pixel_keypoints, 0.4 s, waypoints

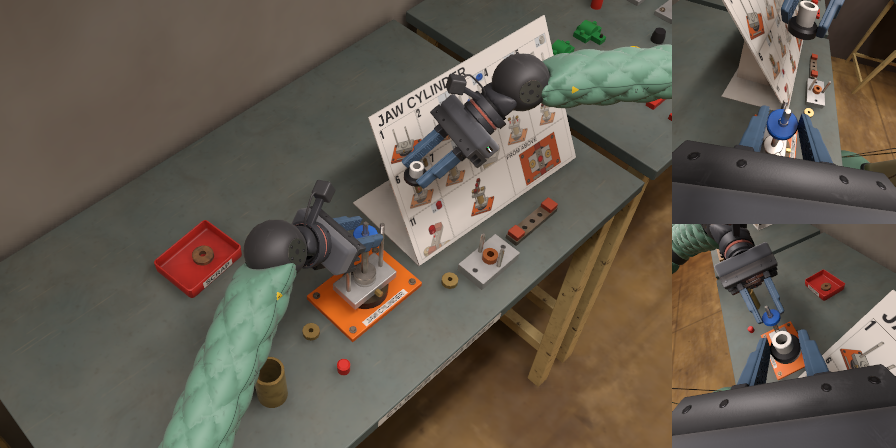R 131 -86 1274, -74 64 21, -44 -70 56, 37. L 45 13 1277, 63 -12 77, 67 58 -46, 38. Base. Camera 2060, -2 -61 -79

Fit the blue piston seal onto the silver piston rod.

R638344500587433502572404498 L480562541531549545522539531 B500500500
